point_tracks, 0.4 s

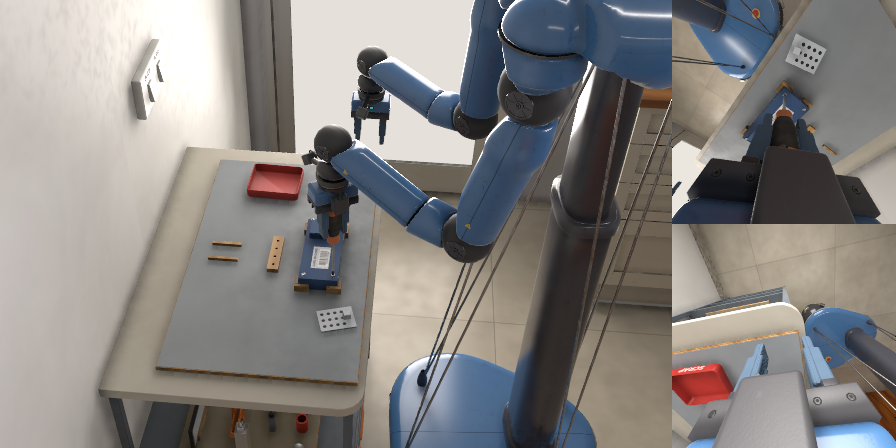R 87 -222 2285, 0 74 67, 99 7 -7, 50. L -6 9 1893, 0 74 67, -92 27 -30, 33. Base. Camera 1468, 0 -74 -67
0: (370.3, 96.8, 2.205)
1: (355.1, 135.2, 2.287)
2: (382.5, 137.0, 2.282)
10: (332.0, 183.4, 1.813)
11: (320.5, 230.4, 1.885)
12: (343.3, 223.8, 1.901)
base: (0.000, 0.000, 0.000)

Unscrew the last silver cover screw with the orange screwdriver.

0: (370.1, 96.8, 2.205)
1: (355.0, 135.2, 2.287)
2: (382.4, 137.0, 2.282)
10: (333.5, 175.9, 1.796)
11: (327.8, 219.7, 1.877)
12: (337.3, 220.3, 1.877)
